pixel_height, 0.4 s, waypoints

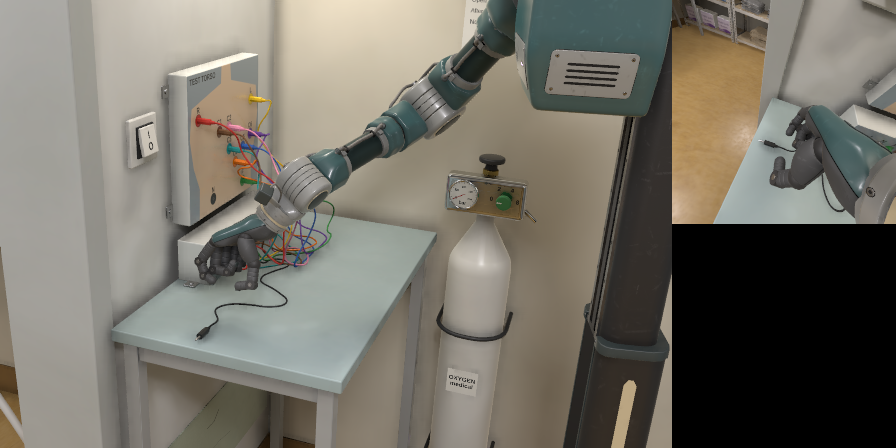R -162 572 1167, -13 93 -34, -92 2 39, 22, tips 17 21 107, 17 73 108, 7 43 74, -10 40 66, -21 39 60. Base. Camera 656, 2 36 93, 100 -4 0

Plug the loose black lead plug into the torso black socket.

R203309048502491501501t500500499i500500500m500500500r500500500l501500500
